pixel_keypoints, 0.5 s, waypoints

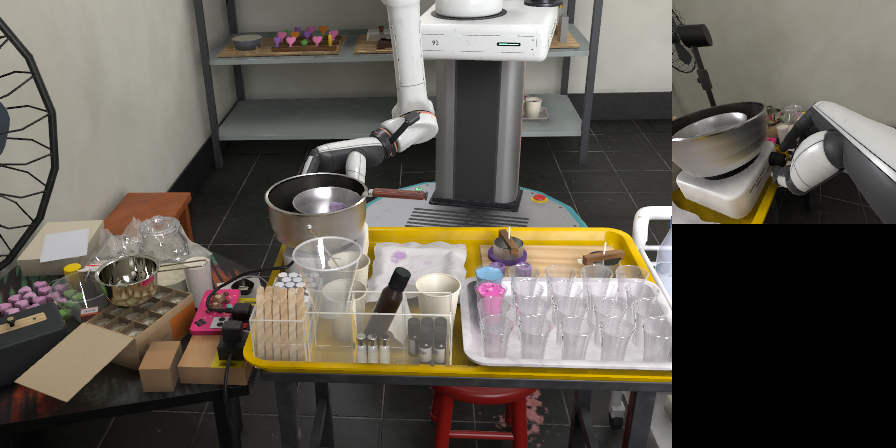R -29 -20 1415, -25 91 -32, -96 -27 -1, 17, tips 21 39 176, 22 92 178, 9 62 106, -14 58 94, -30 56 85. Base. Camera 661, -5 -89 -44

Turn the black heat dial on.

R499405498494492498473483498t500500500i500501500m500500500l499500499 B500500500
